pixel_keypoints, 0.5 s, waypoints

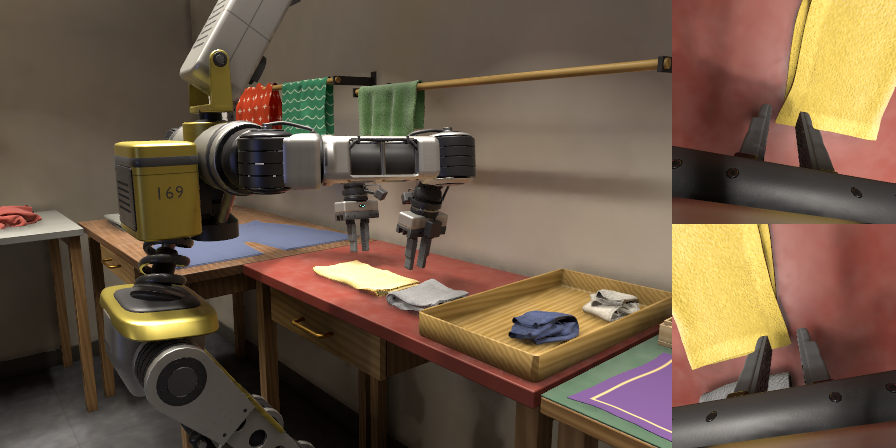R 183 90 1246, -12 95 29, 82 -7 57, 28. L 62 60 1418, 8 100 1, -82 7 -57, 27. Base. Camera 1130, -2 -98 -18

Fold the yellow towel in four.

R549473503535545517557543505 L520455504512523511532521500 B500500500
